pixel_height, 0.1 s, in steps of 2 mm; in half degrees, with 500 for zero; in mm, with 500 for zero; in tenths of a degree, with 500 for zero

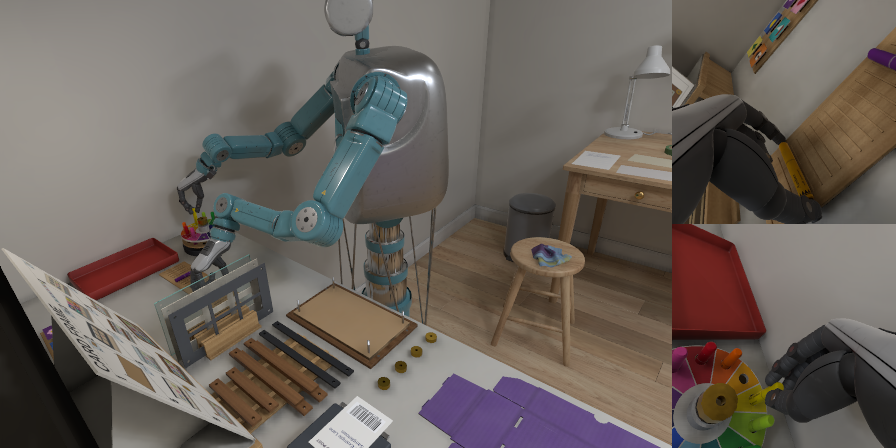R -500 566 1271, -3 100 1, -100 -3 7, 1, tips 15 39 124, 25 55 125, 6 55 125. L -375 658 947, 7 100 -7, 66 0 75, 48, tips 16 -3 125, 15 -89 125, 7 -43 74. Base. Camera 1496, -3 46 89, 100 8 0

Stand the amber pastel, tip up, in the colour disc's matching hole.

R194211459499500501499t503511496i498492497m500497499 L213289419500500500494t500497500i500505500m500500500 B500500500
